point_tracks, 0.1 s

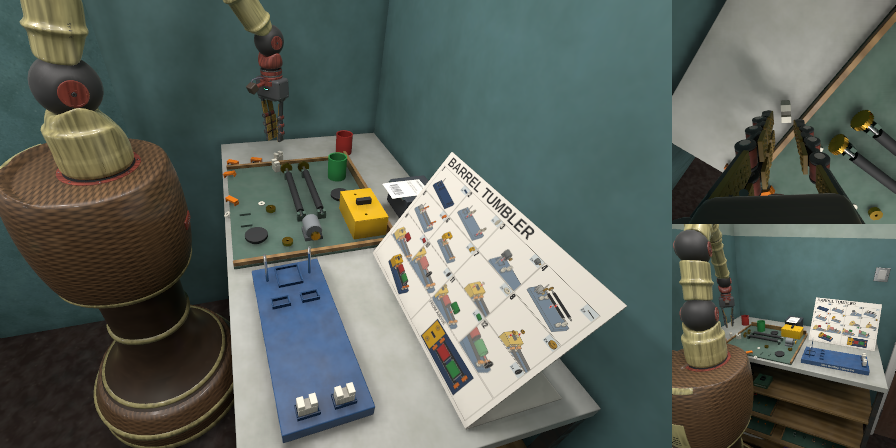R -197 -295 1169, -3 79 61, 83 37 -43, 24. Base. Camera 604, 4 -78 -62
0: (272.2, 96.1, 1.096)
1: (269.9, 131.2, 1.179)
2: (280.1, 134.7, 1.160)
base: (0.000, 0.000, 0.000)

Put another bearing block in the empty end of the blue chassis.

0: (272.6, 98.6, 1.099)
1: (270.3, 133.2, 1.183)
2: (280.5, 136.8, 1.164)
